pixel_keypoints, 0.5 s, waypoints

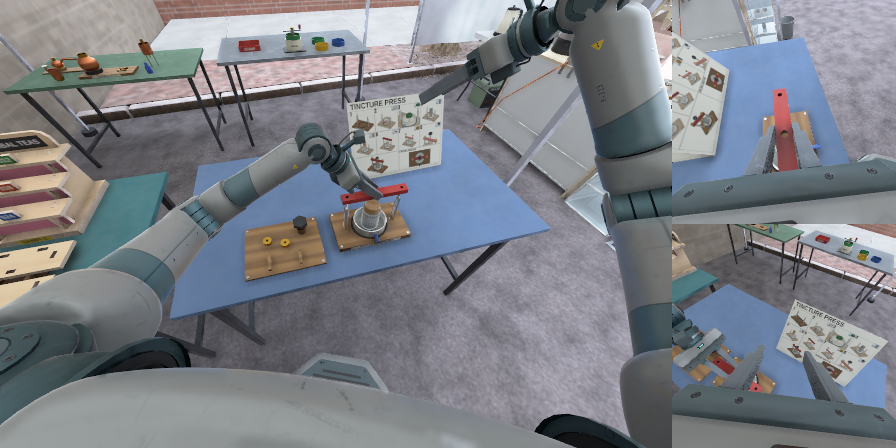R 240 -316 538, -45 -1 89, 78 -50 38, 71. L 120 -100 680, 66 31 68, 24 77 -59, 30. Base. Camera 662, 0 -61 -80

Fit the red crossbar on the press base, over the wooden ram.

R651255499586311500609295499 L513428515540461518535447509 B500500500
